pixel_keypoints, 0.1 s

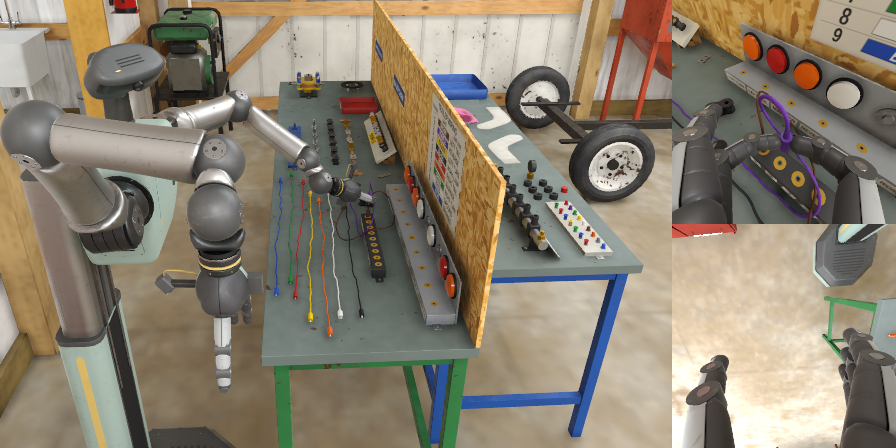R -165 187 930, -1 87 49, -6 -49 87, 126, tips 0 -75 145, 23 74 147, 0 74 147, -23 74 147. L 114 -91 2046, 70 17 70, 62 33 -71, 7, tips 0 15 129, 23 -76 146, 0 -10 131, -23 -76 145. Base. Camera 1057, 0 -87 -49

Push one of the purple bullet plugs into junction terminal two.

R386584500 L508462507534472509531469505t500488493i500500500m500519487r500499499 B500500500
